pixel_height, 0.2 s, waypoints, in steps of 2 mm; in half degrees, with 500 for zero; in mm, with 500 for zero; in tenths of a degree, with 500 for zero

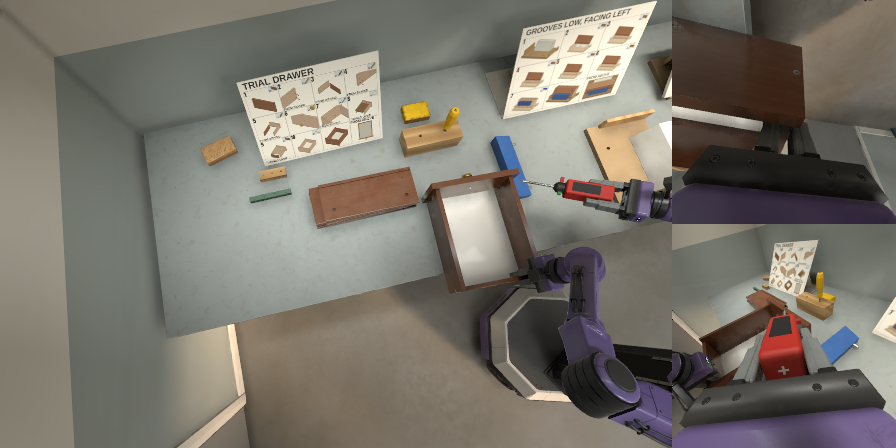R 661 932 314, -90 29 32, 34 2 94, 46. L 520 1101 107, -36 93 -5, 19 2 -98, 17. Base. Camera 2008, -1 97 24, 100 1 0

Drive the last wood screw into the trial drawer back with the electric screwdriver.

R593180553486510485490 L526282454501489500483 B500500500
